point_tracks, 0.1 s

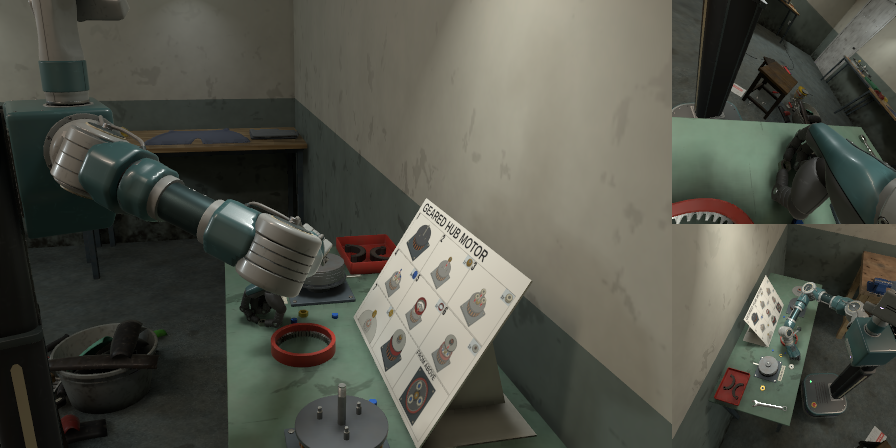R -154 218 1204, -1 95 32, -88 -16 44, 5, tips 18 33 106, 18 61 107, 6 43 68, -10 40 60, -21 40 54. Base. Camera 585, 1 -95 -32
0: (260.6, 273.5, 1.165)
1: (267.3, 326.7, 1.198)
2: (257.8, 324.0, 1.209)
3: (0.018, 0.033, 0.106)
4: (0.018, 0.061, 0.107)
5: (0.006, 0.043, 0.068)
6: (-0.010, 0.040, 0.060)
7: (-0.021, 0.040, 0.054)
base: (0.000, 0.000, 0.000)

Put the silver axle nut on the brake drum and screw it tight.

0: (260.5, 273.0, 1.164)
1: (266.5, 326.2, 1.197)
2: (258.8, 324.0, 1.206)
3: (0.019, 0.036, 0.104)
4: (0.019, 0.056, 0.105)
5: (0.006, 0.043, 0.066)
6: (-0.010, 0.041, 0.058)
7: (-0.021, 0.040, 0.053)
